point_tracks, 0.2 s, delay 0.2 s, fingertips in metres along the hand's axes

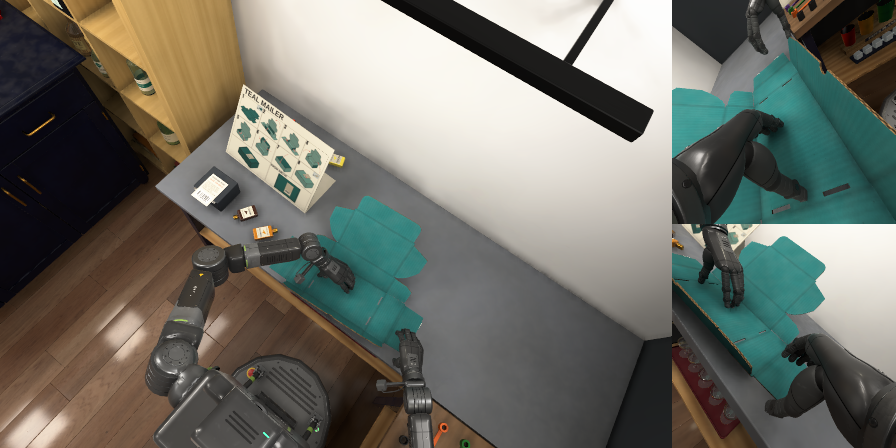R 201 404 1284, -15 11 98, 19 -97 13, 73, tips 15 3 124, 21 91 126, 4 91 125, -12 91 122, -28 93 108. L -8 208 1395, -5 40 92, -88 -45 14, 96, tips 16 11 123, 21 -106 124, 4 -106 126, -13 -107 122, -28 -103 103. Base. Camera 1374, 8 -40 -91
0: (408.5, 354.2, 1.166)
1: (393.9, 360.5, 1.278)
2: (398.6, 331.8, 1.290)
3 thumb: (0.015, 0.003, 0.124)
4 index: (0.021, 0.091, 0.126)
5 middle: (0.004, 0.091, 0.125)
6 ring: (-0.012, 0.091, 0.122)
7 little: (-0.028, 0.093, 0.108)
10: (334.6, 271.8, 1.285)
11: (318.5, 273.8, 1.403)
12: (347.3, 289.0, 1.387)
13 thumb: (0.016, 0.011, 0.123)
14 index: (0.021, -0.106, 0.124)
15 middle: (0.004, -0.106, 0.126)
16 ring: (-0.013, -0.107, 0.122)
17 little: (-0.028, -0.103, 0.103)
base: (0.000, 0.000, 0.000)

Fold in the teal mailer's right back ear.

0: (428.6, 320.1, 1.222)
1: (410.9, 336.1, 1.318)
2: (411.6, 308.2, 1.347)
10: (334.7, 273.0, 1.291)
11: (317.9, 274.6, 1.408)
12: (346.3, 290.2, 1.394)
13 thumb: (0.016, 0.012, 0.123)
15 middle: (0.006, -0.105, 0.126)
16 ring: (-0.012, -0.107, 0.122)
17 little: (-0.028, -0.104, 0.102)
